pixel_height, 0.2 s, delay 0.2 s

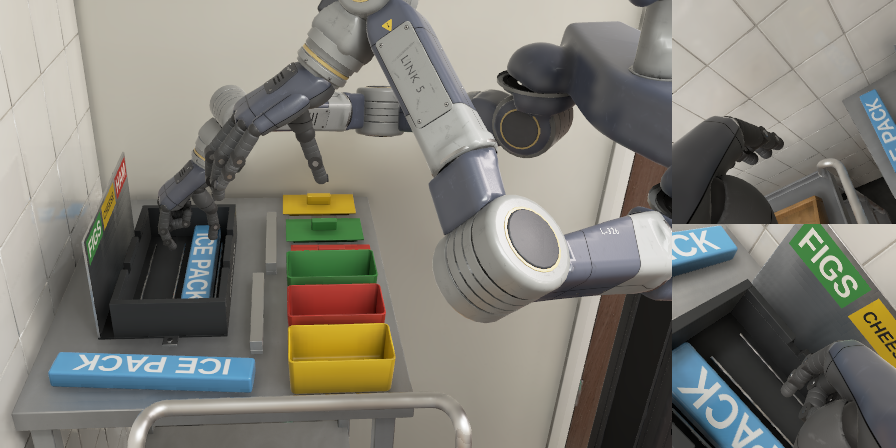R -234 644 1090, 11 99 7, -95 12 -30, 36, tips 15 12 125, 15 81 125, 7 43 74, -10 40 66, -21 39 59. L -67 365 755, 0 100 0, 98 0 20, 96, tips 15 12 123, 21 -106 124, 4 -106 125, -13 -107 122, -28 -104 102. Base. Camera 754, 1 49 87, 100 -2 0

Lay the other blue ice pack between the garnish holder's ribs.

R181250120504467508499t500500500i500500500m500500500r500500500l500500500 L269177389500500500500
